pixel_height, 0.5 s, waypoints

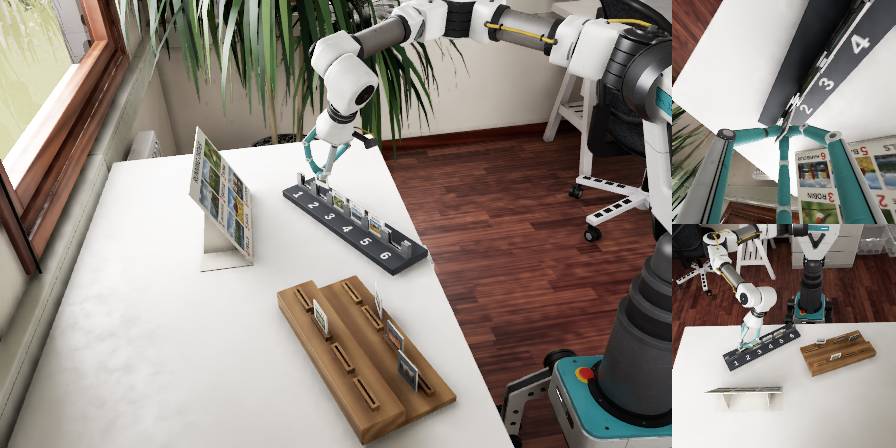R -70 644 1131, -28 87 40, -82 1 -58, 0, tips 0 -9 199, 4 2 199, -5 3 199. Camera 744, -3 57 82, 100 5 0

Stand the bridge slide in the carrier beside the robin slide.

R319175086504500503508t500513495i484486491m514492493
